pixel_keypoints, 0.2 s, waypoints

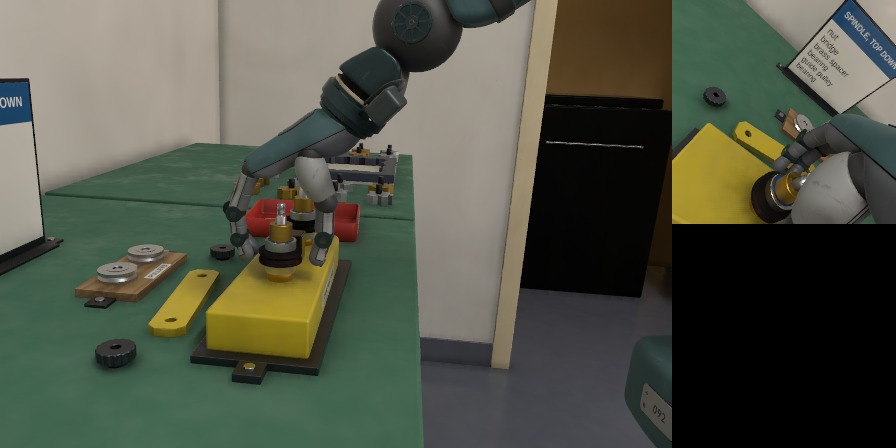R -51 23 548, -4 96 26, -97 -10 24, 54, tips 15 12 124, 24 81 125, 7 82 125. Camera 245, 4 -96 -26

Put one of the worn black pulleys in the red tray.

R448347500476538503417528497t500507500i500492500m500492500
